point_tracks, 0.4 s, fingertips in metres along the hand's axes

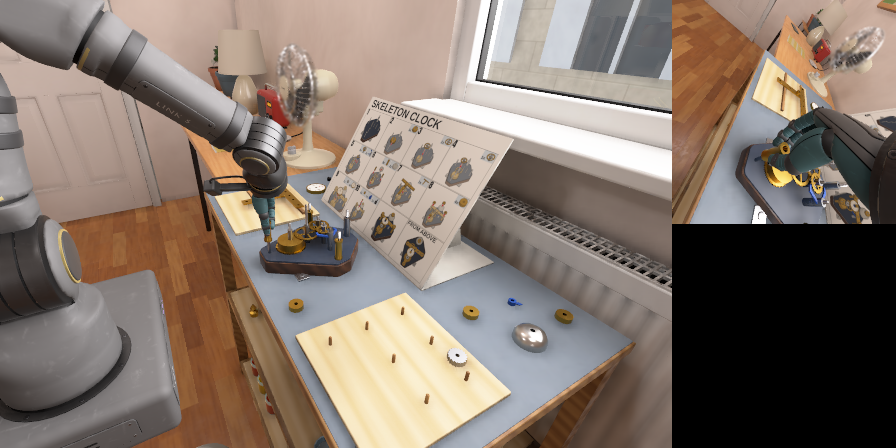R -130 5 667, -2 87 49, -10 -49 86, 10, tips 13 27 105, 20 50 105, 5 50 105. Base. Camera 428, 1 -87 -50
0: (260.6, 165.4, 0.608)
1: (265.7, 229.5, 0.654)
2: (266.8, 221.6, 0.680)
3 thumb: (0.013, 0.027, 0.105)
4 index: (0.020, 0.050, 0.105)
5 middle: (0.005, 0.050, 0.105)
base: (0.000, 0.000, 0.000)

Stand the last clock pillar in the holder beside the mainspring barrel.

0: (262.3, 181.0, 0.622)
1: (267.5, 241.2, 0.673)
2: (268.2, 235.7, 0.690)
3 thumb: (0.013, 0.030, 0.104)
4 index: (0.019, 0.049, 0.105)
5 middle: (0.005, 0.048, 0.105)
